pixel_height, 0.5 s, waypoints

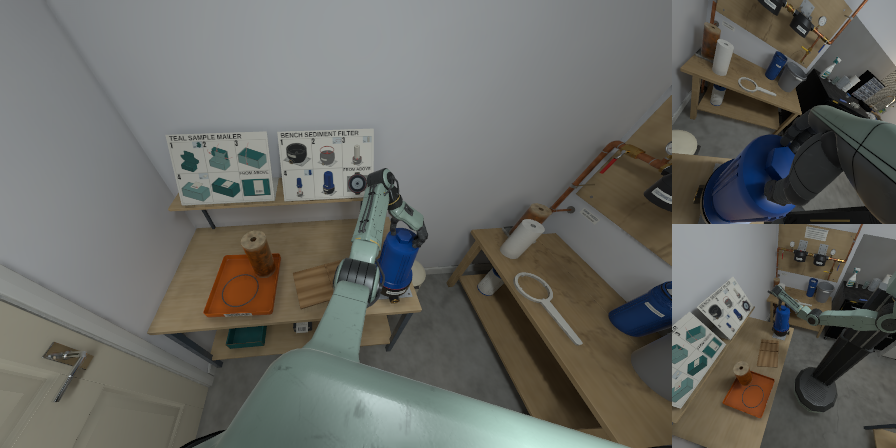R 263 648 568, 0 100 0, 93 0 -36, 64, tips 21 16 149, 27 100 150, 5 99 149, -16 100 145. Base. Head -75 46. Camera 1020, 0 72 70, 100 0 0

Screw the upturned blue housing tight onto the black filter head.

R403235369500445499470t499516499i500489500m500493500r500490500 B500500500 E501500
